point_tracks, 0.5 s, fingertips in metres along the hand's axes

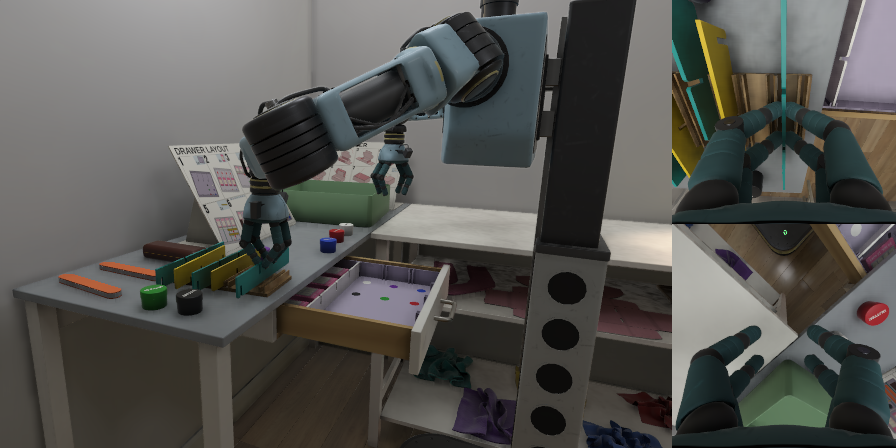R 165 -101 1246, -2 98 21, -92 7 -38, 46, tips 19 -31 131, 19 32 131, -19 31 131, -19 -31 131. L -140 71 847, -2 98 21, 95 9 -30, 0, tips 19 6 130, 19 -7 130, -19 -7 130, -19 7 130. Base. Camera 384, 2 -98 -21
0: (392.8, 147.7, 1.221)
1: (400.5, 188.5, 1.259)
2: (381.0, 189.3, 1.234)
3 thumb: (0.019, -0.031, 0.131)
4 index: (0.019, 0.032, 0.131)
5 middle: (-0.019, 0.031, 0.131)
6 ring: (-0.019, -0.031, 0.131)
10: (264.7, 199.0, 0.822)
11: (270.0, 258.6, 0.844)
12: (261.0, 257.5, 0.850)
13 thumb: (0.019, 0.006, 0.130)
14 index: (0.019, -0.007, 0.130)
15 middle: (-0.019, -0.007, 0.130)
16 ring: (-0.019, 0.007, 0.130)
base: (0.000, 0.000, 0.000)

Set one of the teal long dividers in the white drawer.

5 middle: (-0.019, 0.032, 0.131)
6 ring: (-0.019, -0.032, 0.131)
10: (294.2, 180.9, 0.847)
11: (297.7, 239.6, 0.867)
12: (290.5, 238.0, 0.878)
13 thumb: (0.019, -0.019, 0.113)
14 index: (0.019, 0.030, 0.100)
15 middle: (-0.019, 0.030, 0.101)
16 ring: (-0.019, -0.029, 0.102)
